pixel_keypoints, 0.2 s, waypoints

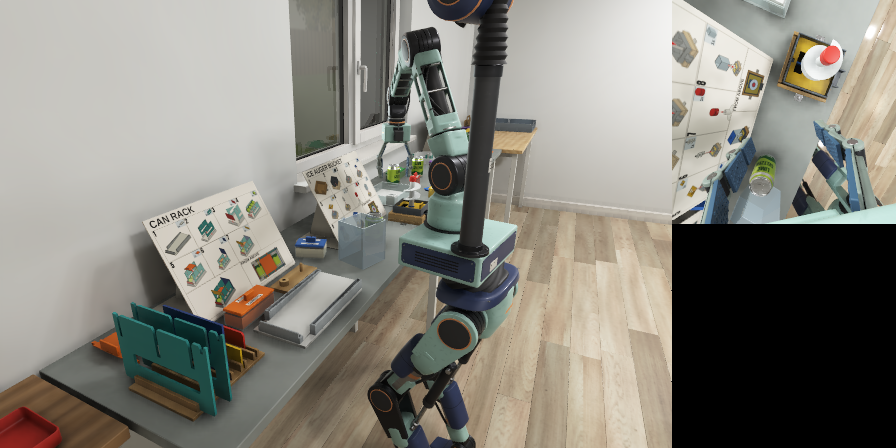R 221 -194 1628, 1 93 36, 99 -5 9, 93. Base. Camera 620, -2 -94 -35

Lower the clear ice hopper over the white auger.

R551382479531431477569430481 B500500500
